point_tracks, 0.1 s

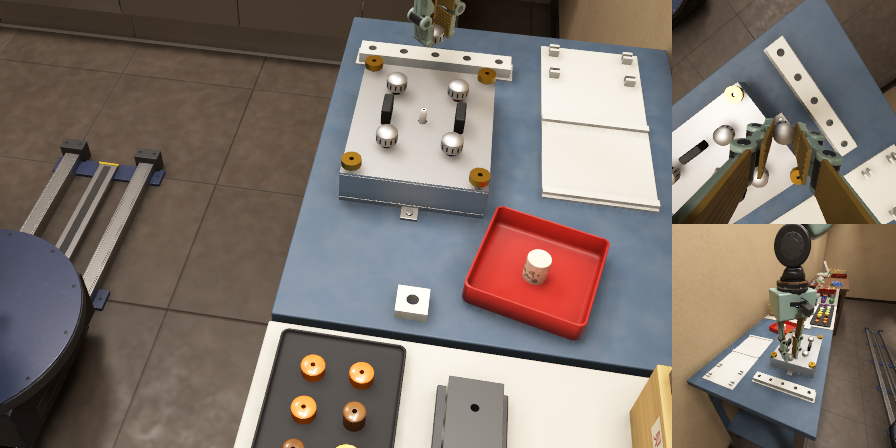R 148 -299 1165, -1 66 75, 81 -44 40, 29. Camera 782, 1 -67 -74
0: (442.7, -51.6, 1.076)
1: (421.5, 28.4, 1.156)
2: (446.2, 17.5, 1.175)

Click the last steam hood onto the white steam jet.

0: (440.6, -35.1, 1.039)
1: (427.4, 44.2, 1.122)
2: (435.2, 37.7, 1.133)
